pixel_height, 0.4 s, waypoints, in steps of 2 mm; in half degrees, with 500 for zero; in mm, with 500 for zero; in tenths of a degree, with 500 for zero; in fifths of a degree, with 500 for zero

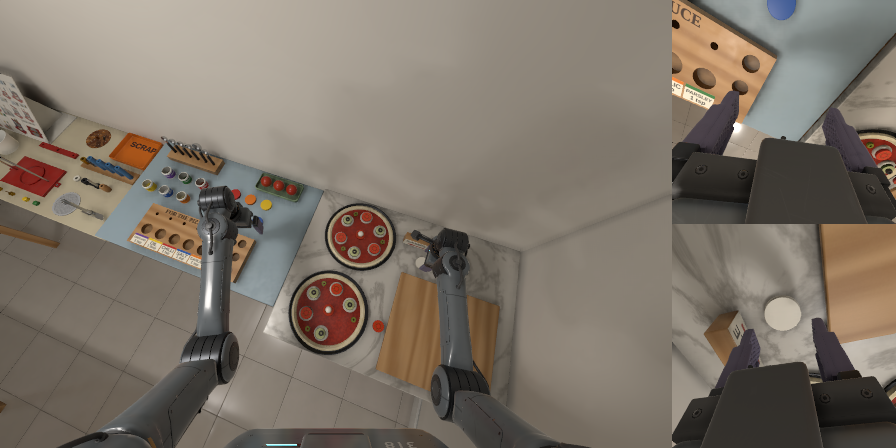R 327 877 215, 0 100 0, -39 0 -92, 59. L -303 776 293, 0 100 0, 100 0 0, 94. Base. Head 0 68. Camera 1782, 0 93 37, 100 0 0

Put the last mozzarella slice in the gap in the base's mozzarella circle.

R422261432500503500500 L244228503 B500500500
